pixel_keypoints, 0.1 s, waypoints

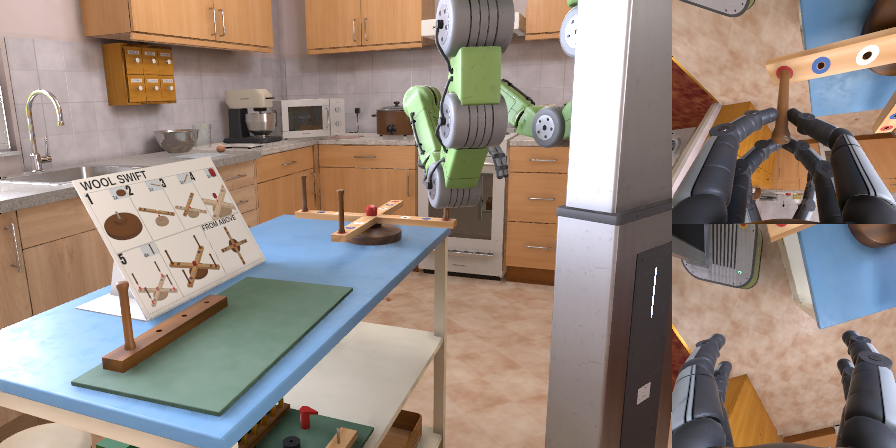R 412 -152 1628, 0 98 22, -76 -14 64, 126, tips 18 -74 147, 18 74 147, -18 74 147, -18 -74 147. L 302 -107 1515, 36 76 54, -76 -10 64, 8, tips 18 10 147, 18 -14 146, -18 -7 146, -18 3 146. Base. Camera 1209, -3 -97 -22

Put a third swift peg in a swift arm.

R643358500664424500618417500 L599385501607440499614441502t500486493i500521490m500519490r500481489 B500500500
